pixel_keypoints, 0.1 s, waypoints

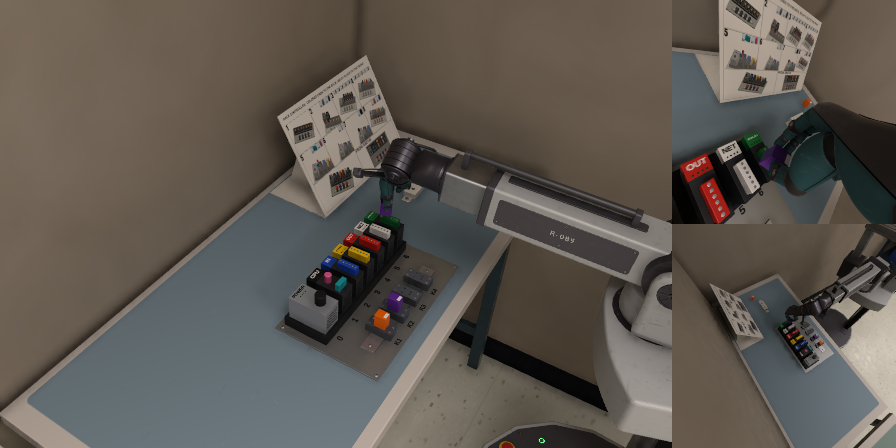R 120 -53 1550, -4 76 65, 8 -65 75, 17, tips 15 32 121, 24 65 123, 7 64 122, -8 29 64, -17 31 56. Base. Camera 1142, 1 -76 -65

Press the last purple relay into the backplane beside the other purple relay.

R562429477556497481559487475t501512496i499495499m499493498r500500498l501500501 B500500500
